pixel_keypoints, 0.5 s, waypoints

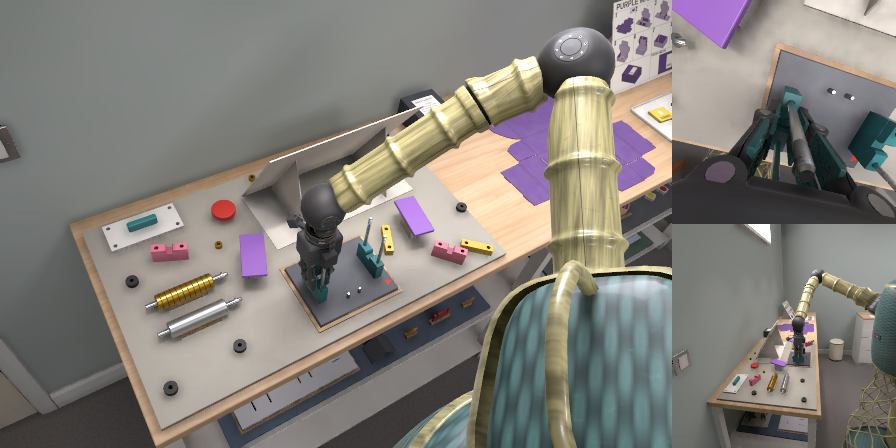R -45 111 1199, -10 62 78, 85 -35 39, 20. Base. Camera 1097, 10 -62 -78

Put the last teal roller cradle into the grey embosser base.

R483527503469582501488569504
